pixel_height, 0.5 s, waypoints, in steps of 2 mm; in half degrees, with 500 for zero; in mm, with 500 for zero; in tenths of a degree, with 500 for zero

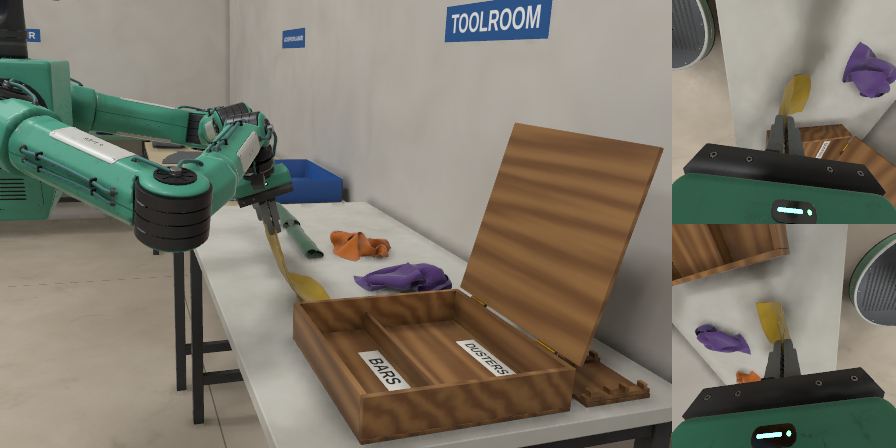R -115 329 1271, 23 94 25, -92 29 -27, 3. L -147 326 1372, 32 94 -9, 92 -29 27, 4. Base. Camera 1378, 1 24 97, 100 -4 0

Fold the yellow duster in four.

R250248502499500502498 L241234503499500503502 B500500500
